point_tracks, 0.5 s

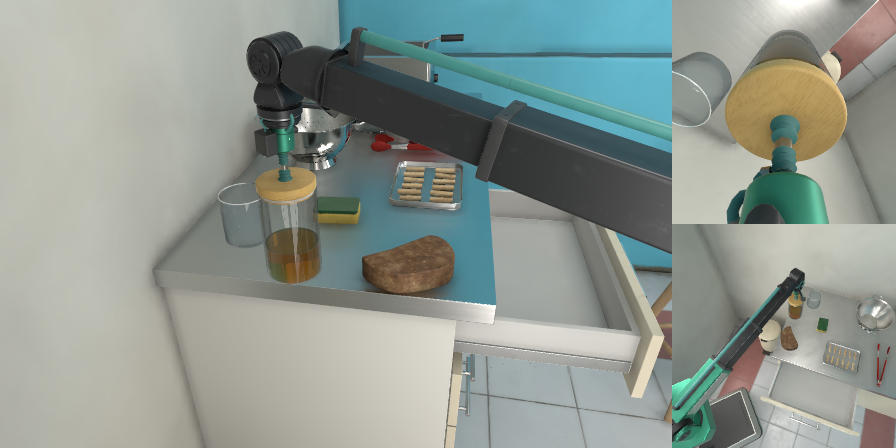R -84 -75 832, 1 85 52, 66 39 -64, 0. Camera 1440, -4 -87 -50
0: (278.7, 106.8, 0.769)
1: (280.3, 175.7, 0.839)
2: (287.6, 179.7, 0.826)

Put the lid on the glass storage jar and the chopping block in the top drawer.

0: (279.6, 114.9, 0.775)
1: (281.1, 182.6, 0.845)
2: (288.3, 186.7, 0.832)
